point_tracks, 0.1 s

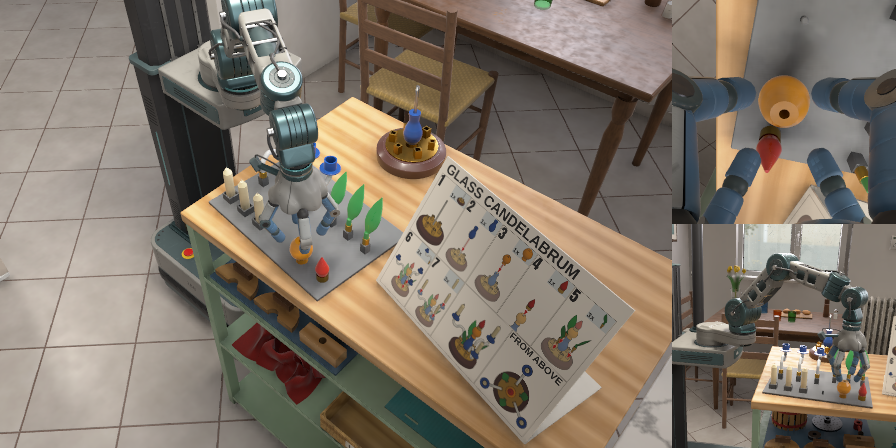R -70 15 1295, 1 69 72, 98 -16 14, 62, tips 0 -41 158, 40 0 158, 0 41 158, -40 0 158. Base. Camera 1042, 0 -69 -72
0: (296.7, 186.4, 1.209)
1: (279.4, 233.8, 1.289)
2: (320.0, 227.2, 1.301)
3: (0.000, -0.041, 0.158)
4: (0.040, 0.000, 0.158)
5: (0.000, 0.041, 0.158)
6: (-0.040, 0.000, 0.158)
base: (0.000, 0.000, 0.000)

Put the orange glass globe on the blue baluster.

0: (296.7, 190.0, 1.216)
1: (279.4, 236.9, 1.297)
2: (319.9, 230.3, 1.308)
